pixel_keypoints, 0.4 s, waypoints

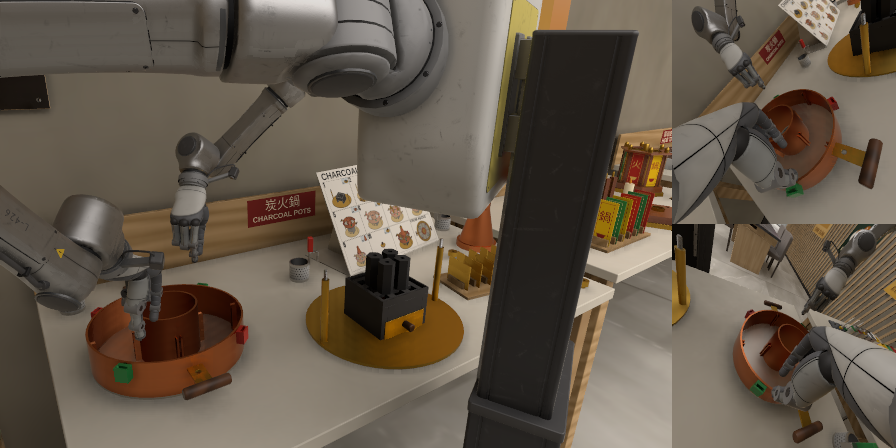R -312 65 1059, -3 94 34, -1 34 -94, 8, tips 16 33 134, 17 68 136, 7 47 80, -11 43 72. L -314 163 787, -3 94 34, 0 34 -94, 22, tips 14 -24 134, 16 -78 136, 7 -47 80, -11 -44 71. Base. Camera 577, 3 -94 -34

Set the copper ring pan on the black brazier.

R357465500364537503359546497t500500500i500500500m500500499r500500500 L305546500307655499317635499t500500500i500501500m500500500r500500500 B511497527
